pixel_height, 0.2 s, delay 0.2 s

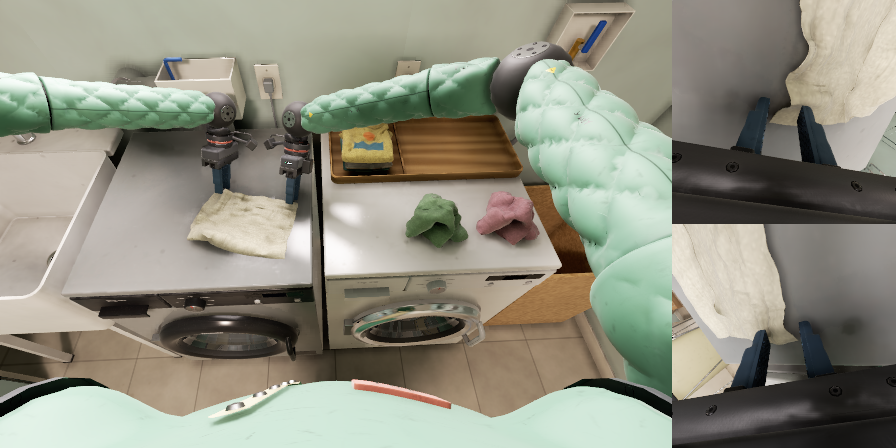R -120 697 547, -14 82 -56, 20 57 79, 31. L -321 698 586, -11 88 -47, -21 -48 -85, 30. Base. Head 0 56. Camera 722, 0 84 55, 100 0 0

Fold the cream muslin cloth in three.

R289201026500500500500 L219190024 B500500500
